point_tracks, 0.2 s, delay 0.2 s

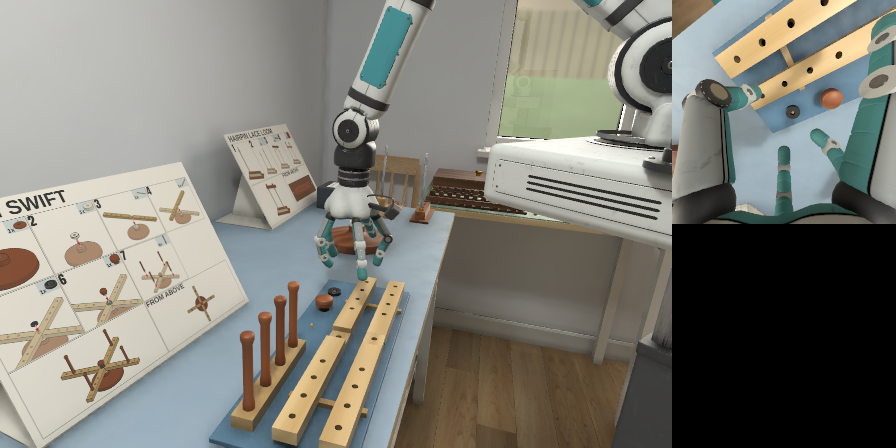R 27 66 899, -4 95 31, -99 -8 14, 79, tips 0 -54 146, 112 -36 129, 26 36 147, -26 36 146, -113 -36 129. Camera 428, 4 -95 -31
0: (351.6, 197.7, 0.861)
1: (373.4, 258.3, 0.892)
2: (324.3, 253.6, 0.906)
3: (0.000, -0.054, 0.146)
4: (0.112, -0.036, 0.129)
5: (0.026, 0.036, 0.147)
6: (-0.026, 0.036, 0.146)
7: (-0.113, -0.036, 0.129)

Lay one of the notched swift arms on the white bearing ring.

0: (347.8, 220.8, 0.766)
1: (365.3, 288.2, 0.794)
2: (325.3, 282.2, 0.812)
3: (0.000, -0.037, 0.146)
5: (0.019, 0.026, 0.147)
6: (-0.019, 0.026, 0.147)
